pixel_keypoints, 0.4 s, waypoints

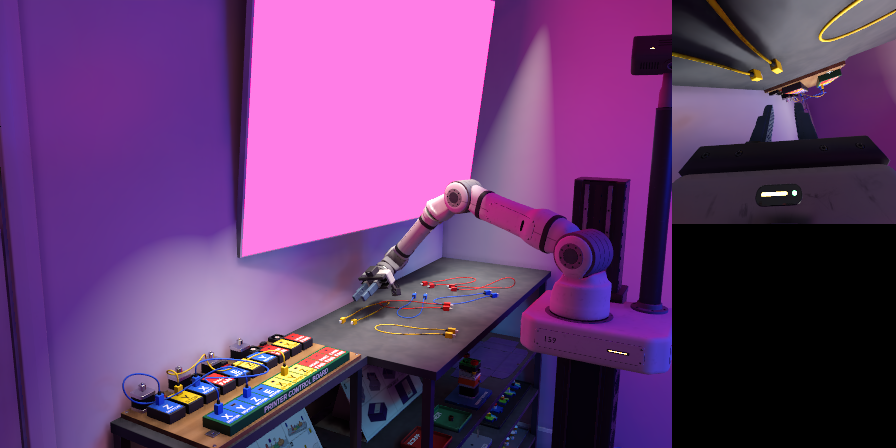R 78 233 1958, -58 52 -63, 69 -10 -72, 28. Base. Camera 654, 0 -98 -18

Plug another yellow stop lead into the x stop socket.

R537580506515613500528616505 B500500500
